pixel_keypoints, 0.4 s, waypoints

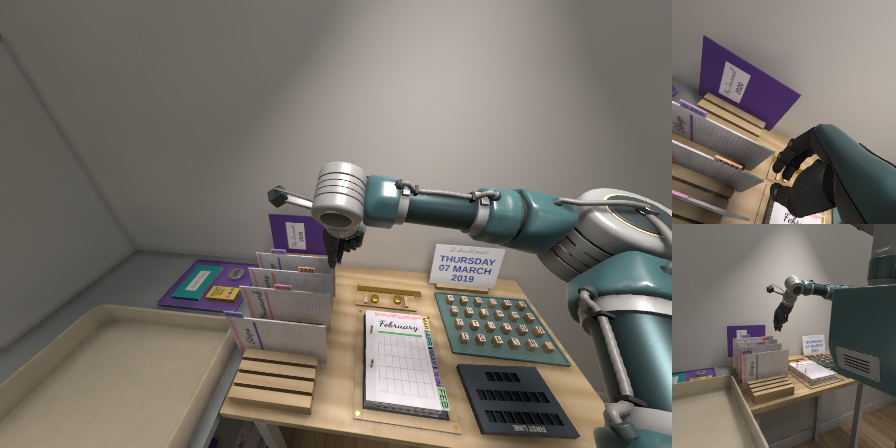R -4 77 496, -9 86 51, 22 -48 85, 10, tips 15 35 124, 23 59 125, 6 59 125, -10 40 66, -22 39 59. Base. Camera 580, 0 -84 -55

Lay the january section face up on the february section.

R468491536470562544474549541t500500500i501500501m500501501r500500500l500500500 B500500500
